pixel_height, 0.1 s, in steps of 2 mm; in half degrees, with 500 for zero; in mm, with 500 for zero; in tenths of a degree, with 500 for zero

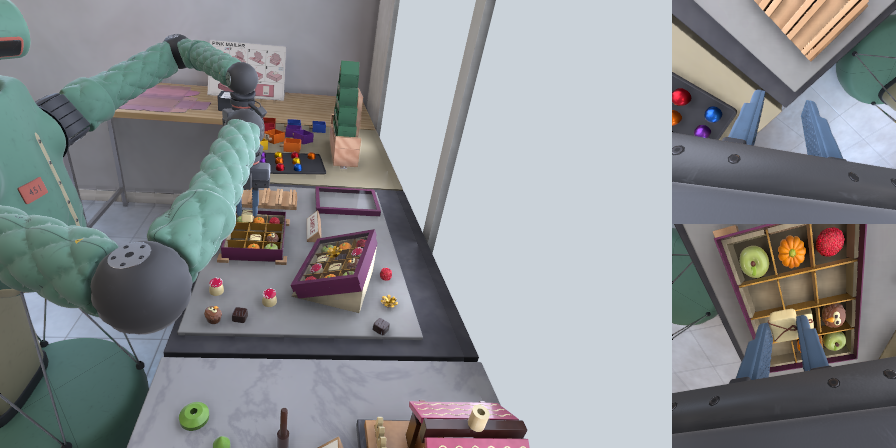R -178 512 913, 1 100 0, 100 -1 8, 27. L -243 468 1217, 0 100 0, -83 0 -56, 40. Base. Camera 1428, 5 50 86, 100 -9 0

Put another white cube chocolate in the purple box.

R239211450500502501499 L243148480500500500500 B500500500
